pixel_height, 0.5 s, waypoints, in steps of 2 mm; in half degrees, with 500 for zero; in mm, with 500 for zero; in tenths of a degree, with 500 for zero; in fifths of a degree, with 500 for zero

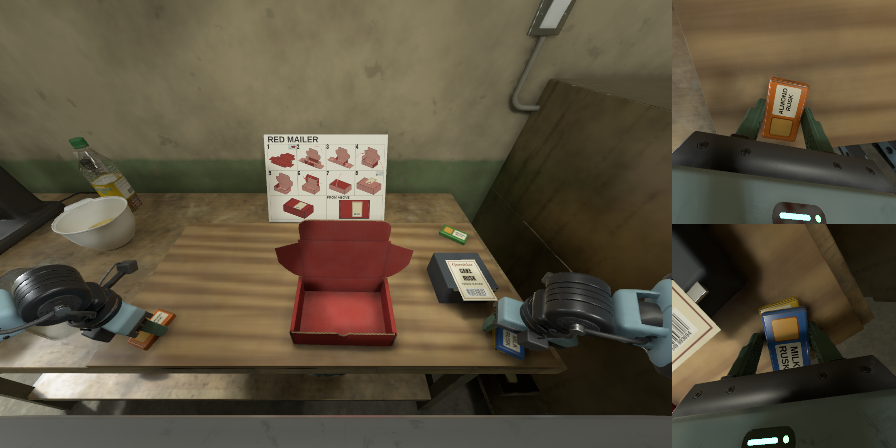R 380 517 209, 9 98 19, 91 0 -41, 63. L -424 517 224, 6 98 18, 95 0 -31, 49. Base. Head 0 42. Camera 1428, 0 67 74, 100 0 0

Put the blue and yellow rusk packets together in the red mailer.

R504332455499501500483 L150325455500500500495 B500500500
